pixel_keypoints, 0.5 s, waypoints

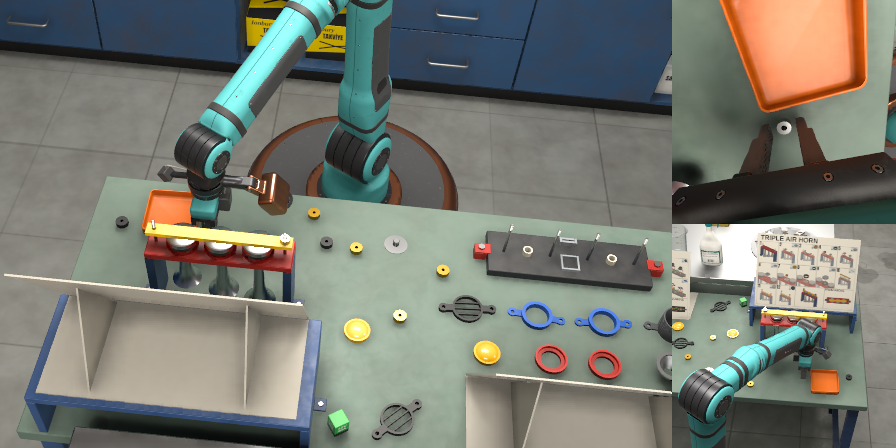R -254 9 1741, -5 63 77, 9 -77 64, 31. Camera 1374, 5 -64 -77

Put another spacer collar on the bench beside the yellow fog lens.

R385375399386459403390429405
